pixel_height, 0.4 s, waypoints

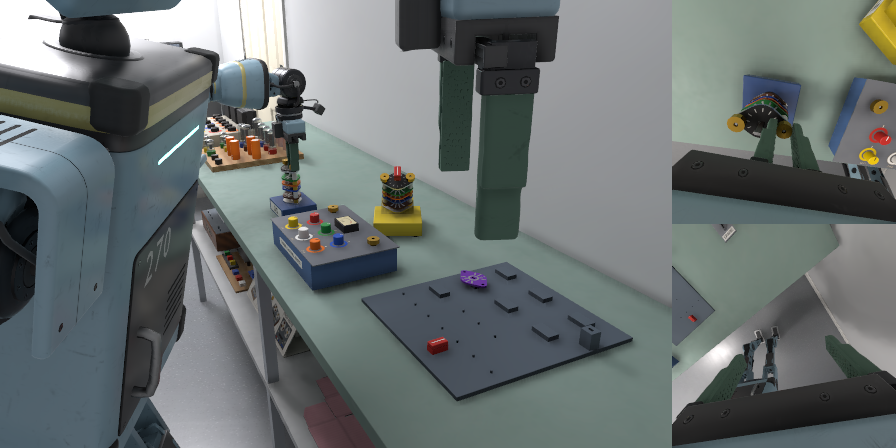R 77 106 326, 0 100 0, -2 0 -100, 110. L -127 402 1412, 0 100 0, 33 0 -94, 20. Base. Camera 547, -2 37 93, 100 4 0

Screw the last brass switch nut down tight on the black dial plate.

R472178441 L293164145500601499491 B500500500
